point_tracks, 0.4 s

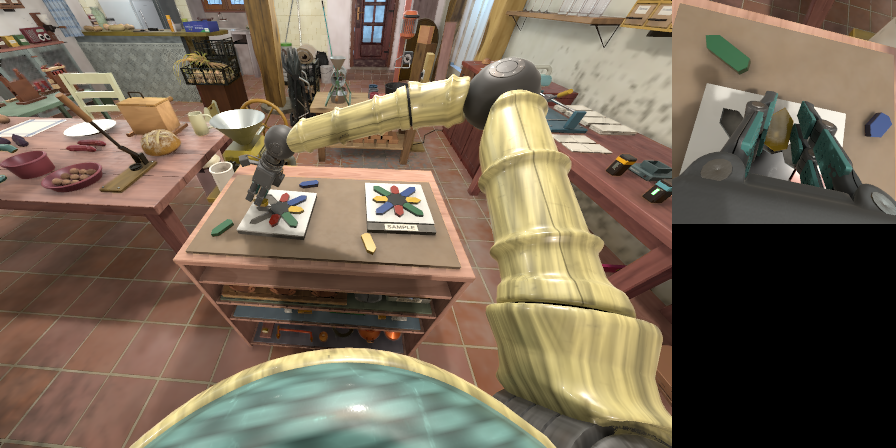R -265 -96 752, -52 52 67, 19 -70 69, 28. Head -9 45. Camera 553, 0 -70 -71
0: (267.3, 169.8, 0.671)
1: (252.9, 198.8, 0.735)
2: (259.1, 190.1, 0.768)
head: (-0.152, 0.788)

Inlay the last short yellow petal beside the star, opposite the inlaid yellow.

0: (270.1, 170.4, 0.673)
1: (257.0, 197.3, 0.745)
2: (259.2, 193.6, 0.759)
